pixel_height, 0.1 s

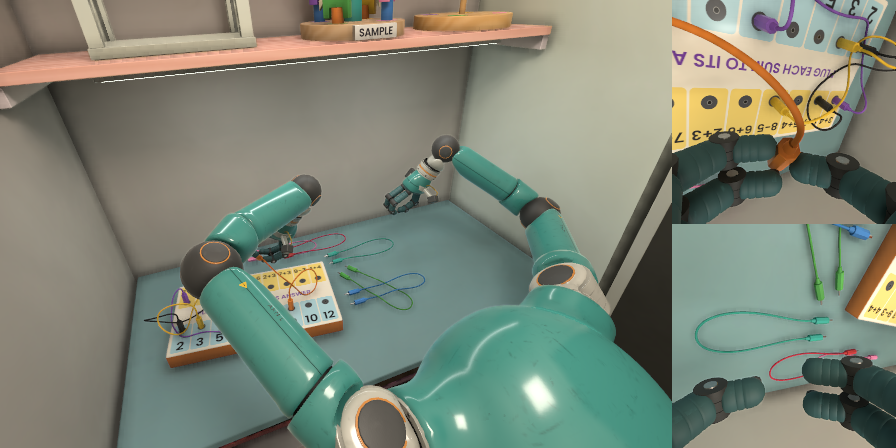R 155 544 914, -53 85 6, -70 -40 -58, 22, tips 0 -20 129, 12 19 131, -12 19 131. L -219 543 711, -59 81 5, -76 -52 -40, 5, tips 0 12 129, 12 -12 131, -12 -8 129. Base. Camera 716, -2 54 84, 100 4 0

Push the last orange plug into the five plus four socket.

R393211172500500500499t500501499i500500500m500500500 L248257172476523509495t500495498i500508496m500500500
